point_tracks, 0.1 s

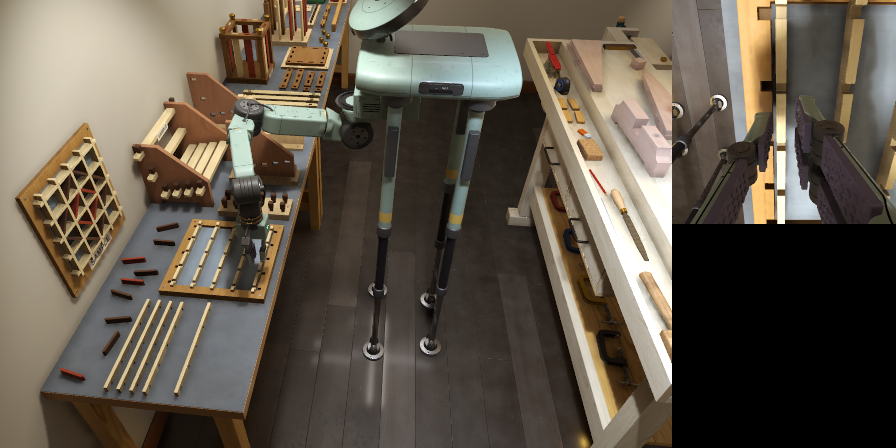R -230 93 1463, 1 74 68, -99 -7 9, 17. Base. Camera 1133, -1 -74 -68
0: (251.6, 224.8, 1.382)
1: (262.7, 255.3, 1.462)
2: (250.2, 254.4, 1.465)
base: (0.000, 0.000, 0.000)

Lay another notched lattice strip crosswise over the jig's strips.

0: (251.6, 224.9, 1.382)
1: (262.7, 255.4, 1.462)
2: (250.2, 254.4, 1.465)
base: (0.000, 0.012, 0.000)
